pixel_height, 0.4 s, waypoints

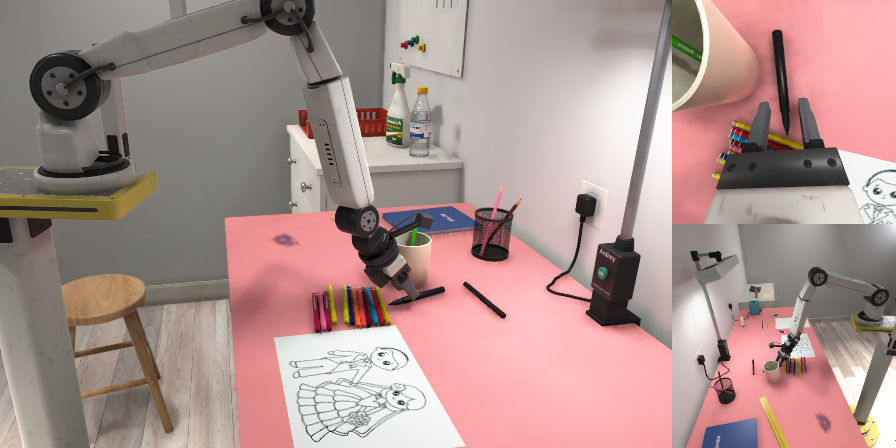R 130 470 935, 50 82 29, 50 0 -87, 32. Camera 502, 0 35 94, 100 -1 0

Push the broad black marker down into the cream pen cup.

R405294017500500500500
